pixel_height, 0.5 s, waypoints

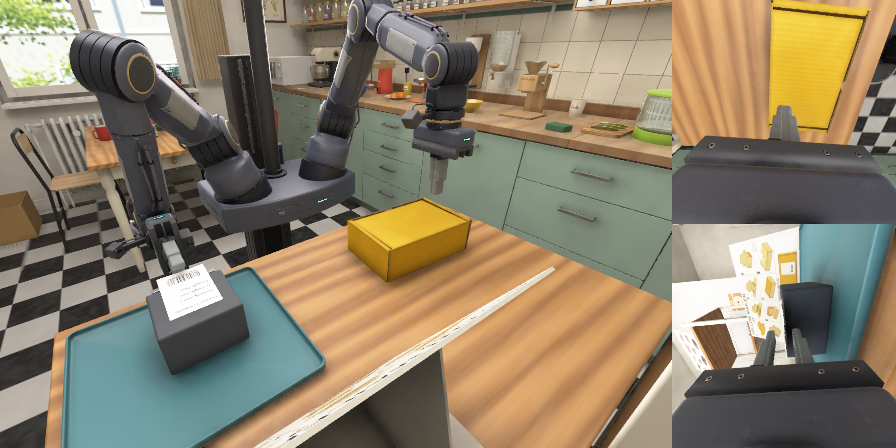R -279 337 447, 58 5 -82, -3 100 4, 24. L 198 256 604, 2 100 -3, -50 3 86, 0. Base. Camera 419, -1 49 87, 100 2 0

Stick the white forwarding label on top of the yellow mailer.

R180272081500500500476 L435187162500500500501 B500500500
